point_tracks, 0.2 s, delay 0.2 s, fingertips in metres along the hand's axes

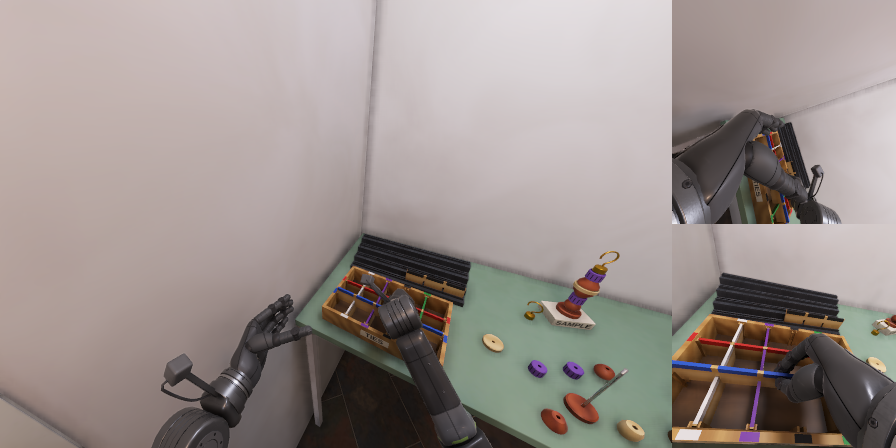R 150 258 677, -25 61 76, 72 -41 56, 0, tips 13 39 124, 23 50 125, 9 54 125, -10 43 56, -21 38 53. L -84 185 458, 83 -38 40, 49 19 -85, 96, tips 15 12 123, 21 -106 124, 4 -106 125, -13 -107 122, -28 -104 102. Base. Camera 1489, 0 -86 -50
0: (403.5, 293.8, 0.587)
1: (382.6, 310.5, 0.672)
2: (386.6, 306.4, 0.683)
3 thumb: (0.013, 0.039, 0.124)
4 index: (0.023, 0.050, 0.125)
5 middle: (0.009, 0.054, 0.125)
6 ring: (-0.010, 0.043, 0.056)
7 little: (-0.021, 0.038, 0.053)
10: (234.4, 348.7, 0.411)
11: (304.5, 330.1, 0.409)
12: (285.2, 299.7, 0.508)
13 thumb: (0.015, 0.012, 0.123)
14 index: (0.021, -0.106, 0.124)
15 middle: (0.004, -0.106, 0.125)
16 ring: (-0.013, -0.107, 0.122)
17 little: (-0.028, -0.104, 0.102)
base: (0.000, 0.000, 0.000)

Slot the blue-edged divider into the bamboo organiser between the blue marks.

0: (402.6, 296.9, 0.593)
1: (382.0, 313.3, 0.678)
2: (385.9, 309.1, 0.689)
3 thumb: (0.018, 0.066, 0.111)
4 index: (0.020, 0.037, 0.120)
5 middle: (0.005, 0.041, 0.118)
6 ring: (-0.011, 0.043, 0.055)
7 little: (-0.020, 0.038, 0.054)
10: (234.5, 348.7, 0.411)
11: (304.5, 330.0, 0.409)
12: (285.2, 299.7, 0.508)
